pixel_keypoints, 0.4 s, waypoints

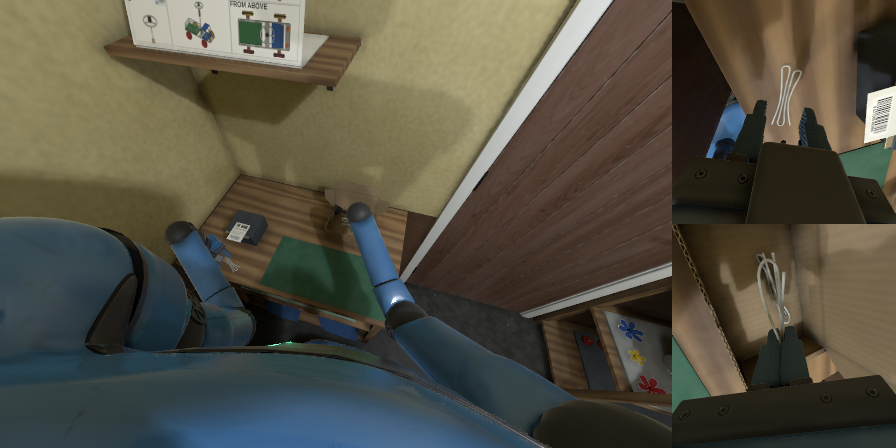R 99 -2 899, 13 13 98, 24 -97 9, 5. L -426 132 844, 10 47 88, 67 -69 29, 38. Base. Head 14 56. Camera 825, 0 -56 -83

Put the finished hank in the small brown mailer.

R524494556523508545523504546 L378533545398546537386561530 B500500500
